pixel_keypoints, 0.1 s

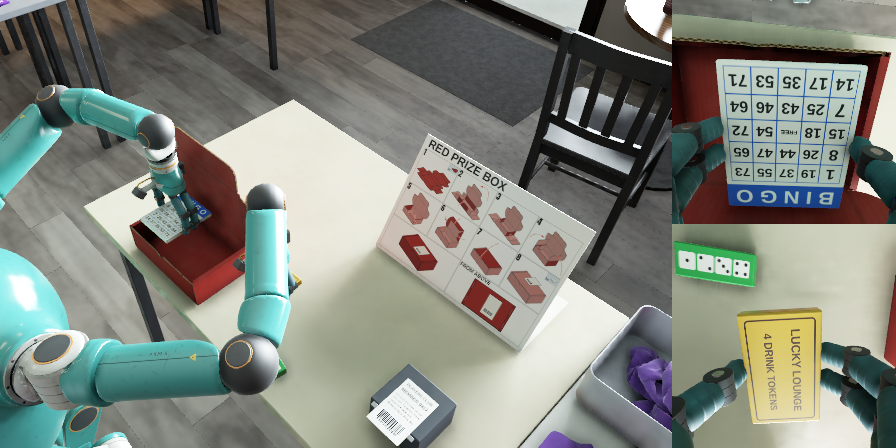R -128 125 1272, -1 70 72, -70 -52 49, 52, tips 0 -36 145, 12 33 147, -12 33 147. L -363 -21 1389, -2 69 72, -72 -51 47, 94, tips 0 59 146, 12 -52 146, -12 -52 147. Base. Camera 1913, 2 -70 -72

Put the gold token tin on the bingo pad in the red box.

R434530500447600503429577497t500529491i500475494m500475493 L343450514339490511365524516t500467498i500525499m500528498 B500500500
